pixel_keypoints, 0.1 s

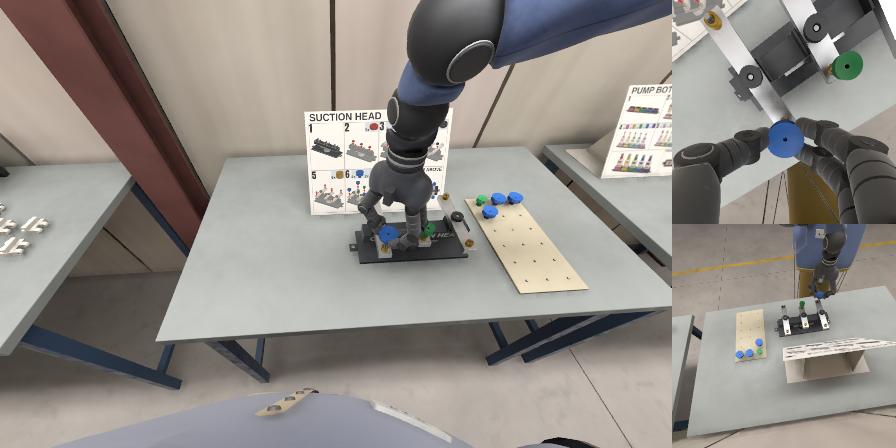R 112 18 530, 1 66 75, 82 42 -38, 22, tips 0 -24 176, 15 21 177, -15 21 177. Base. Camera 576, 0 -66 -76

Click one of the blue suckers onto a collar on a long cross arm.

R561450504545508498557516509t500522492i500482493m500483494 B500500500
